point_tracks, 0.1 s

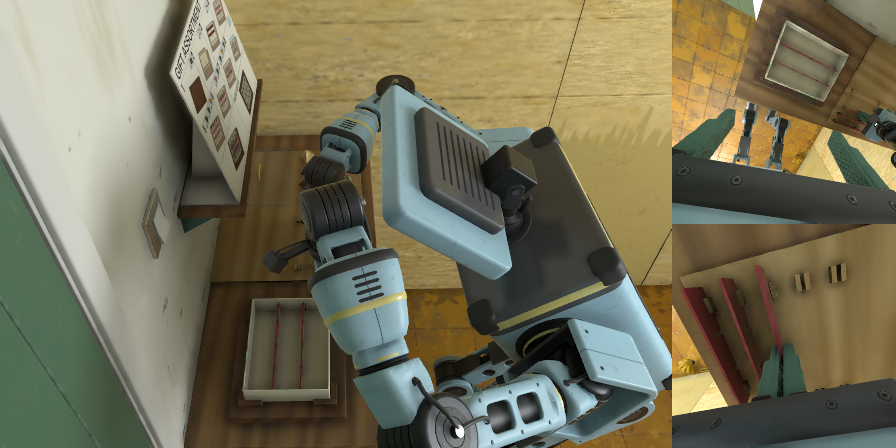R -21 35 1508, 1 69 72, -100 2 1, 2. L -13 101 985, -3 57 82, -19 -81 56, 110. Camera 1150, -1 -69 -72
0: (324.9, 202.2, 1.422)
1: (330.8, 237.5, 1.508)
2: (321.6, 237.7, 1.508)
10: (328.8, 245.9, 0.886)
11: (320.0, 252.7, 1.021)
12: (334.7, 323.6, 0.948)

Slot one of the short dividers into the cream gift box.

0: (323.6, 192.8, 1.387)
1: (329.2, 229.4, 1.474)
2: (320.8, 229.8, 1.473)
10: (328.8, 245.7, 0.887)
11: (320.0, 252.6, 1.021)
12: (334.7, 323.5, 0.949)
